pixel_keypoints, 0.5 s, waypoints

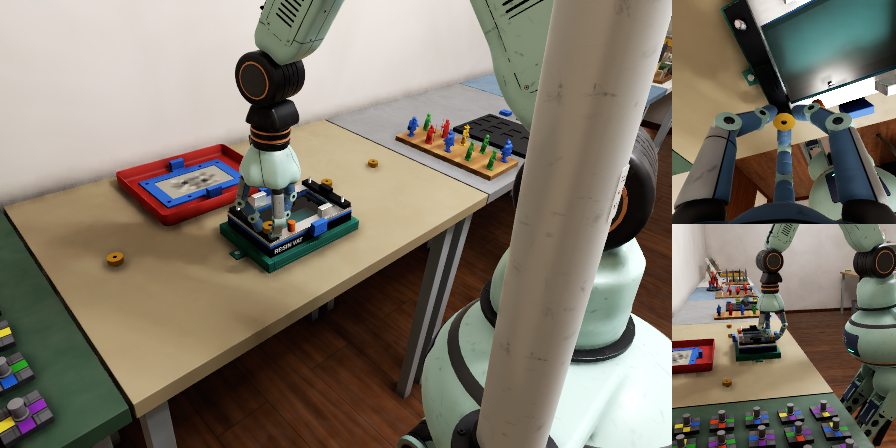R -112 2 766, -8 83 55, 99 14 -6, 19, tips 0 -17 147, 16 9 147, -15 9 147. Base. Camera 509, 8 -83 -55

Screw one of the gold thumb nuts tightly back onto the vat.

R433405500427498502440503498t500509496i491493495m508492495
